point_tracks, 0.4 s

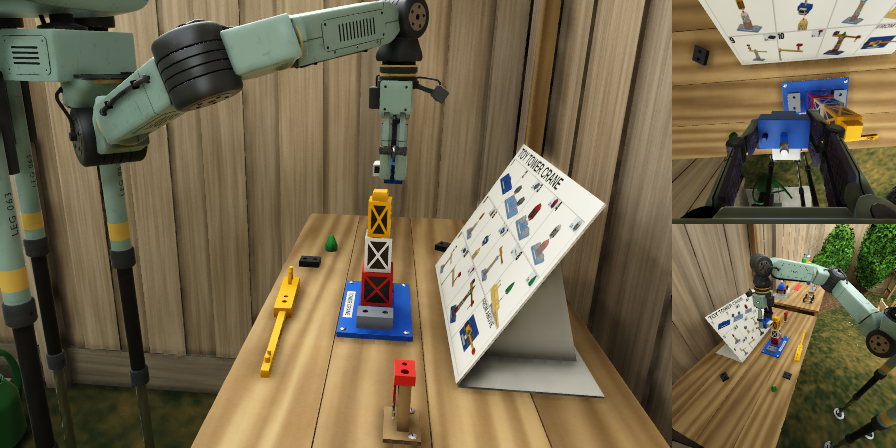R 104 -103 944, -1 95 31, -18 31 -93, 54. Base. Camera 1173, 1 -95 -31
0: (396.4, 95.4, 0.906)
1: (395.0, 160.6, 0.978)
2: (391.6, 169.2, 0.909)
base: (0.000, 0.000, 0.000)

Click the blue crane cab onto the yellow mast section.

0: (386.6, 80.3, 0.821)
1: (384.2, 153.5, 0.889)
2: (382.4, 161.2, 0.826)
